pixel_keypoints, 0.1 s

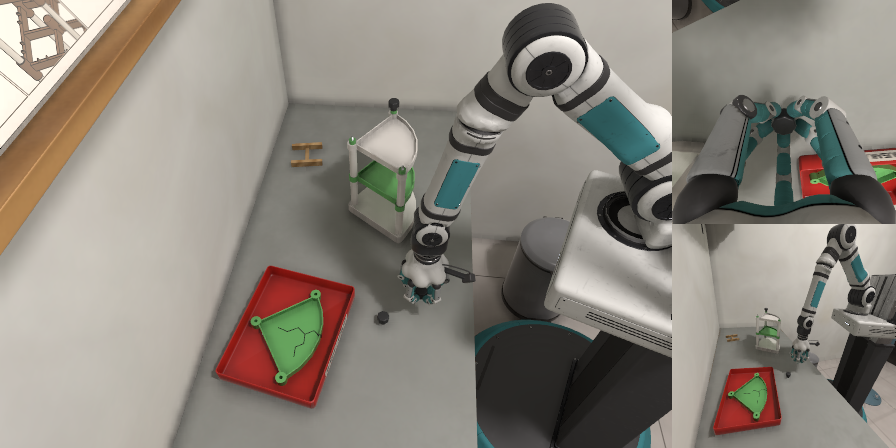R 206 162 1203, 5 64 77, -98 16 -7, 24, tips 0 -20 146, 19 -6 146, 12 16 146, -12 16 146, -19 -6 146. Base. Camera 1110, -5 -64 -77

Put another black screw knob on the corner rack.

R584520475586563478575570475t500508496i488504494m493490494r508490493l511504494 B500500500
